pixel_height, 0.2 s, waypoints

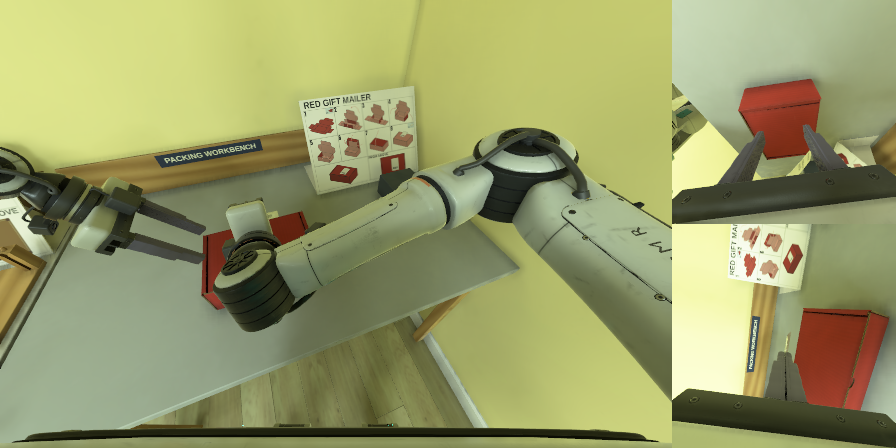R -155 335 311, -30 50 82, 18 87 -46, 0. L -294 379 288, 54 82 20, -35 0 94, 70. Base. Head 0 48. Camera 527, 0 74 67, 100 0 0

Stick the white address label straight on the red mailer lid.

R258226174499500501499 L196241149 B500500500 E500500
